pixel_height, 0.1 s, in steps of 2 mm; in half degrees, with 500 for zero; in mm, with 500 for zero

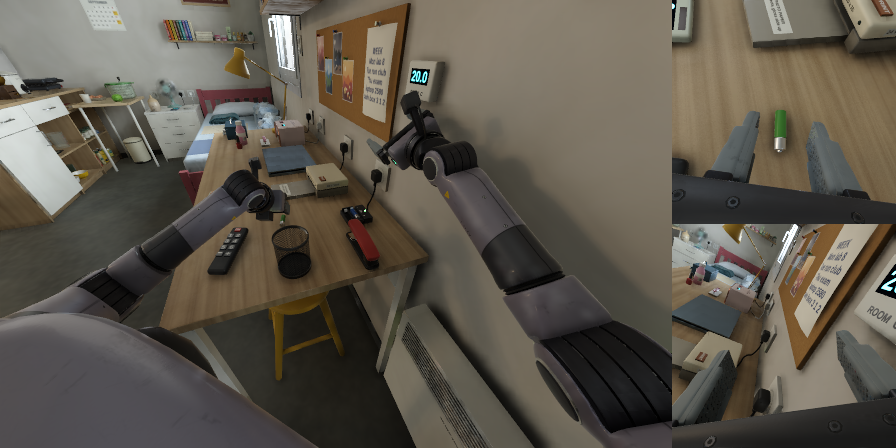R 125 138 543, -25 -1 97, 76 -62 20, 94. L -169 358 546, 5 69 72, 100 -3 -4, 46. Camera 1171, 0 60 80, 100 0 0

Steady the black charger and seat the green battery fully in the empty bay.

R390129517 L276209406498486500500
